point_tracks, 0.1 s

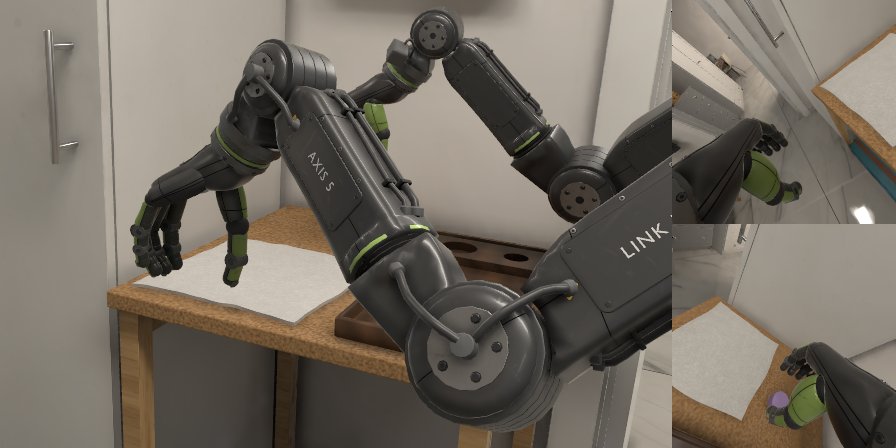R 26 -90 1110, -6 96 28, -90 -17 39, 56, tips 15 11 124, 21 82 126, 4 83 125, -12 82 122, -28 85 109. L -138 42 764, -5 95 30, 90 17 -40, 56, tips 15 -11 124, 21 -82 126, 4 -83 125, -12 -82 122, -27 -85 109. Base. Camera 389, 5 -96 -29
0: (358.2, 80.1, 1.077)
1: (376.3, 166.0, 1.096)
2: (329.1, 158.7, 1.125)
3: (0.015, 0.011, 0.124)
4: (0.021, 0.082, 0.126)
5: (0.004, 0.083, 0.125)
6: (-0.012, 0.082, 0.122)
7: (-0.028, 0.085, 0.109)
10: (198.7, 148.7, 0.728)
11: (231.2, 272.1, 0.749)
12: (169.0, 257.5, 0.779)
13: (0.015, -0.011, 0.124)
14: (0.021, -0.082, 0.126)
15: (0.004, -0.083, 0.125)
16: (-0.012, -0.082, 0.122)
17: (-0.027, -0.085, 0.109)
base: (0.000, 0.000, 0.000)

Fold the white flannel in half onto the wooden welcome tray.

0: (346.1, 93.3, 1.088)
1: (359.7, 177.7, 1.108)
2: (320.3, 171.0, 1.134)
3: (0.015, 0.014, 0.124)
4: (0.021, 0.078, 0.126)
5: (0.004, 0.078, 0.125)
6: (-0.012, 0.079, 0.122)
7: (-0.027, 0.081, 0.109)
10: (204.3, 152.6, 0.776)
11: (230.4, 267.0, 0.801)
12: (180.8, 255.1, 0.827)
13: (0.015, -0.014, 0.124)
14: (0.021, -0.078, 0.126)
15: (0.004, -0.078, 0.125)
16: (-0.012, -0.079, 0.122)
17: (-0.027, -0.082, 0.109)
